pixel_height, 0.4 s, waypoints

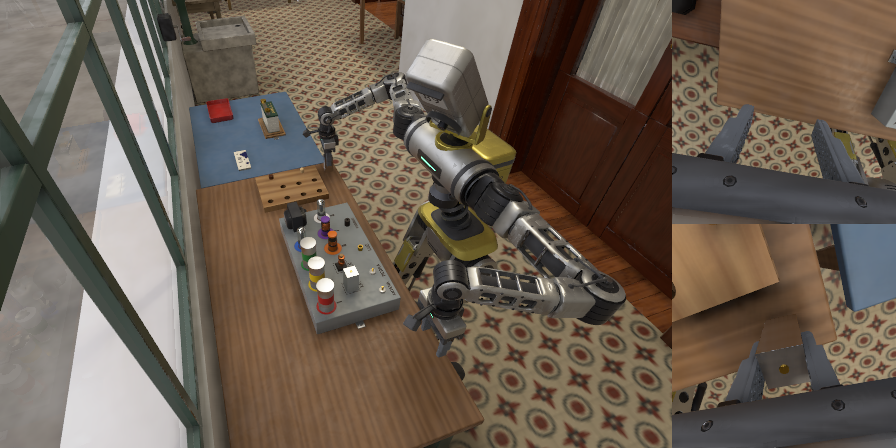R -51 972 1430, 0 100 0, -20 0 98, 35. L 207 811 480, 0 100 0, -32 0 95, 60. Base. Camera 1020, -1 69 73, 100 2 0

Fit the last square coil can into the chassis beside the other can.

R327157065500497500465 L433338208500500500500 B500500500
